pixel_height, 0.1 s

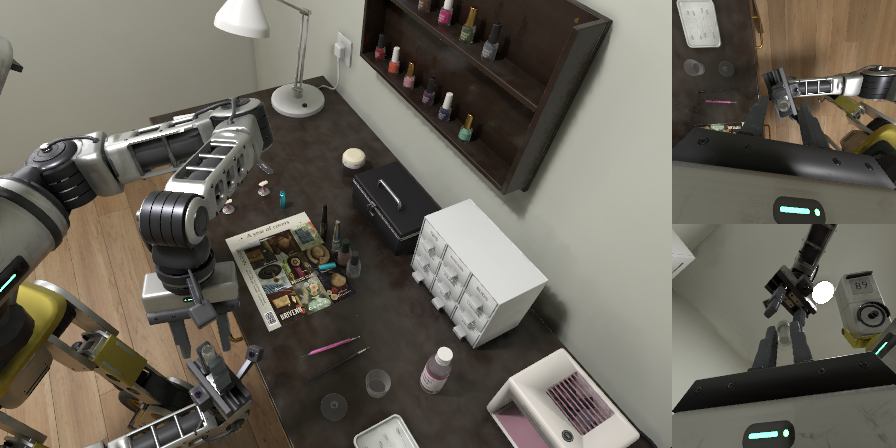R -151 647 298, 0 -100 0, -69 0 72, 19. L -152 606 299, 6 97 -25, -97 0 -22, 42. Camera 889, 4 75 66, 100 -5 0

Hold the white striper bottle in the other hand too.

R210357242500500500481 L205343283500500500508
